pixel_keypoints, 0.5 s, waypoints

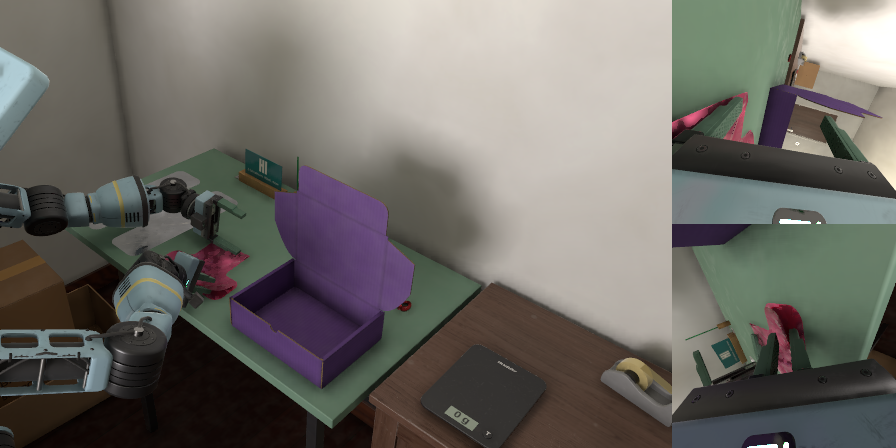R -299 141 1506, 40 20 90, -39 92 -3, 16. L -244 21 1609, 84 46 -29, 19 -76 -62, 109. Base. Camera 1000, 5 -83 -56

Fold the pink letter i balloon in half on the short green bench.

R331582489368577489361605490 L364480501404481499399543503 B500500500
